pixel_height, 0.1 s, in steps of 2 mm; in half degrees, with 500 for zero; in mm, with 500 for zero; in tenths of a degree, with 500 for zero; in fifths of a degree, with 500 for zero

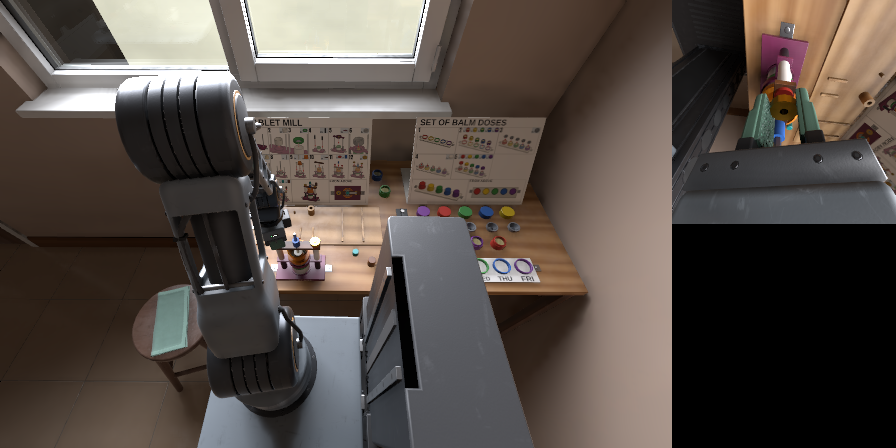R -160 646 413, 0 100 0, -33 0 94, 27. Base. Head -89 54. Camera 1547, 0 81 58, 100 0 0

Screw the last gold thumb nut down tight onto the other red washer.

R276239448500500500490 B500500500
